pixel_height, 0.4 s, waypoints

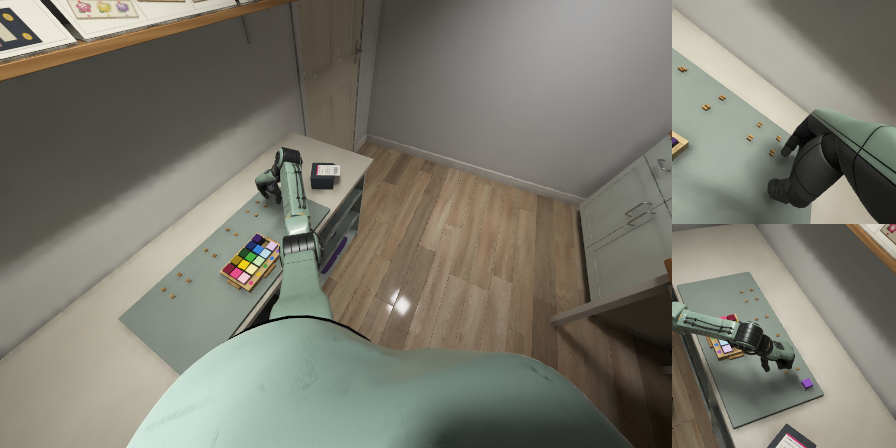R -272 690 669, 0 100 0, -86 0 51, 26, tips 20 25 148, 20 87 150, 8 52 89, -13 49 79. Base. Camera 787, 0 79 61, 100 0 0

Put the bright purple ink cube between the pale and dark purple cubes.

R259200098500493500500t500500500i500500500m500501499r500500499 B500500469
